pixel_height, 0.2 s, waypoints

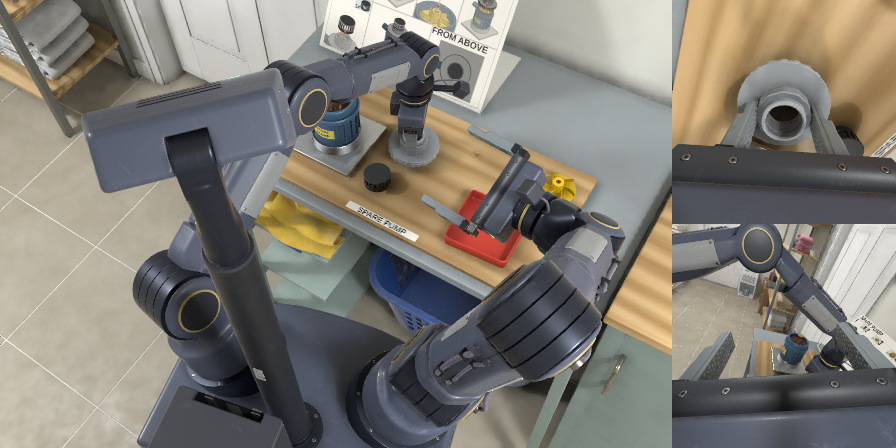R 101 882 681, -74 7 67, 59 -42 69, 110. L 64 1185 994, 0 100 0, -21 0 -98, 54. Camera 1244, -7 83 56, 100 8 0

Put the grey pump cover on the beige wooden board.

R453167361500500500500 L413139053500500500490
